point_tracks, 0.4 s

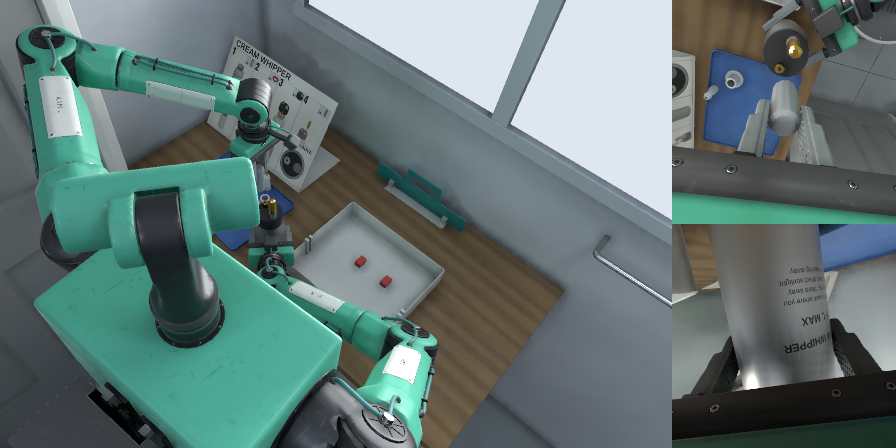R -173 20 1416, -13 -59 80, -99 5 -12, 79. L -179 -121 1240, -7 58 81, -60 62 -50, 27. Base. Camera 1270, 7 -59 -80
0: (270.5, 259.9, 1.320)
1: (288.0, 229.6, 1.422)
2: (249.8, 231.4, 1.410)
10: (254.3, 132.7, 1.142)
11: (249.9, 176.1, 1.228)
12: (263.6, 164.5, 1.251)
base: (0.000, 0.000, 0.000)

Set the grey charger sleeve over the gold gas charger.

0: (270.6, 260.0, 1.320)
1: (286.1, 229.7, 1.421)
2: (252.0, 231.4, 1.410)
10: (264.6, 136.4, 1.121)
11: (263.4, 177.1, 1.213)
12: (269.4, 172.0, 1.223)
